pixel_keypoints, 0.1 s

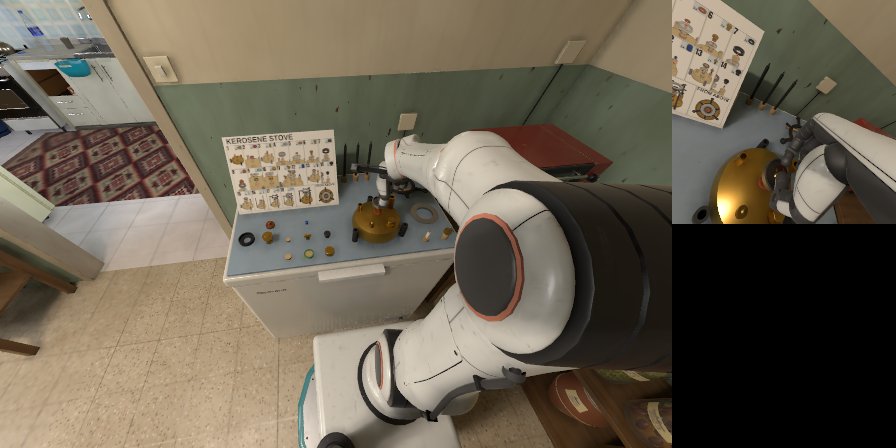R 162 -87 790, 0 64 76, 20 -75 63, 4, tips 25 47 154, 26 81 157, 9 62 96, -14 59 85, -30 57 77. Base. Head -8 50. Camera 708, 0 -64 -77

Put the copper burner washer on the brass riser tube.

R550421499543464504544460495t500503499i500497499m500500500r500500499l501500500 B500500500
